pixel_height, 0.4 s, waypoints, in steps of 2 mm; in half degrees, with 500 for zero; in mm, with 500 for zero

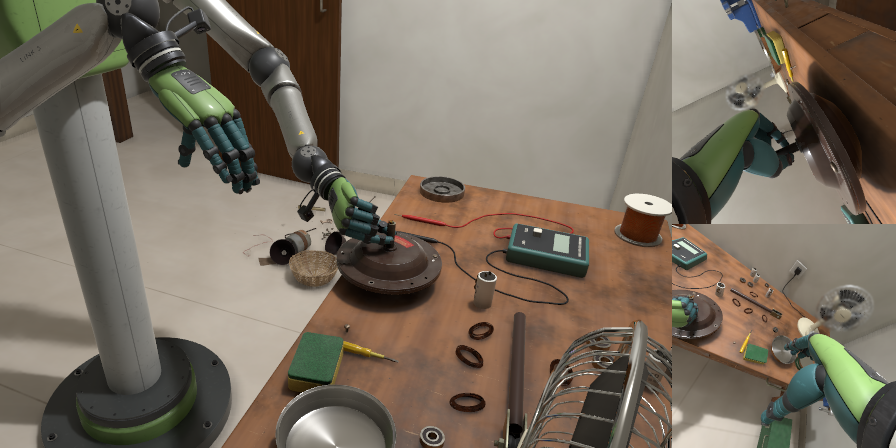R -157 300 666, 0 100 0, 86 0 -51, 96, tips 15 -12 123, 21 106 124, 4 106 125, -13 107 122, -28 104 102. L 102 504 838, 92 30 -25, 27 0 96, 1, tips 15 -37 124, 16 -60 125, 7 -45 63, -10 -42 56, -22 -42 51. Camera 1318, 1 50 87, 100 -1 0

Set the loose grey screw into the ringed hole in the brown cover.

R215167509 L369232407500500500499t504470485i505528486m500500500r499499499l500501500
